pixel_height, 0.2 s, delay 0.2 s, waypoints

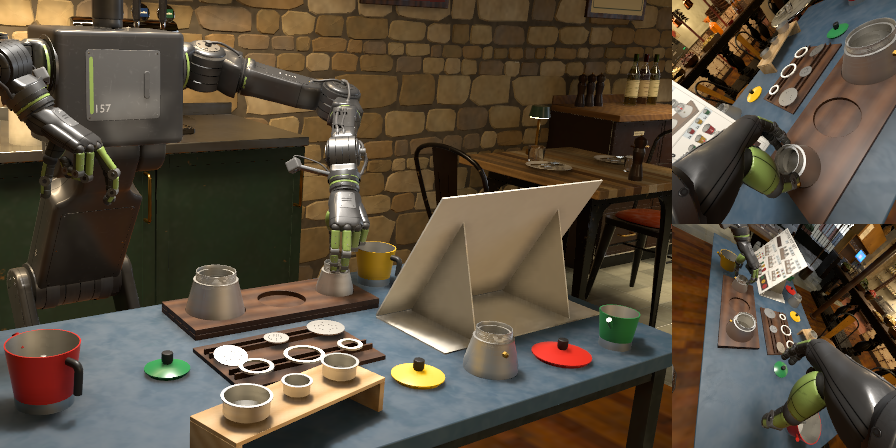R -392 315 1291, 0 100 0, 100 0 -3, 86, tips 15 -4 124, 24 97 126, 6 97 126, -10 40 66, -21 39 60. L 29 488 1558, -2 100 1, -15 -2 99, 41, tips 15 -19 124, 24 -75 125, 6 -75 125, -10 -43 56, -22 -42 51. Base. Camera 567, 2 26 97, 100 -6 0

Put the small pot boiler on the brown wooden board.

R077192253500499499501t500499500i500501500m500500500r500500500l500500499 L335263074500500500486t500499500i500501500m500501500r500501500l500500500
